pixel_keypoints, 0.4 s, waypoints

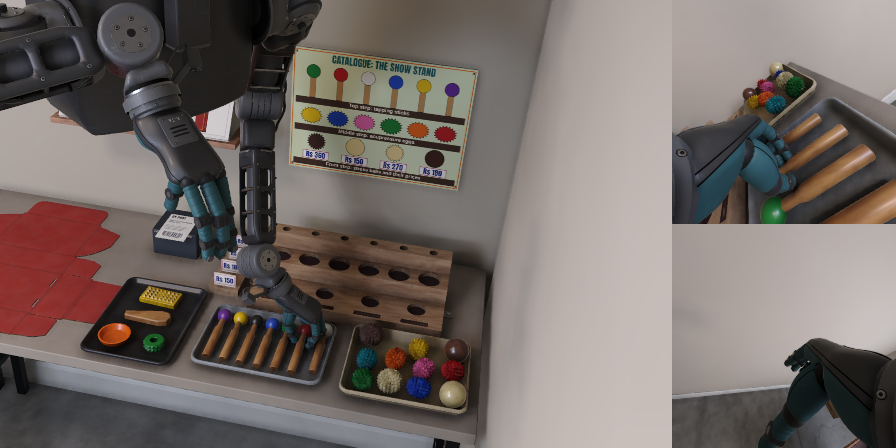R -165 -2 932, -7 85 53, 68 43 -60, 96, tips 15 -12 123, 21 106 124, 4 106 125, -13 107 122. L -76 259 1747, -5 79 60, -98 -16 14, 18, tips 15 -30 125, 24 -63 125, 7 -63 125, -10 -40 66. Base. Camera 1170, 7 -85 -53

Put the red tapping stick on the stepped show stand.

L467612500459669499472672500t501493500i498503500m498503500r500500500 B500500500
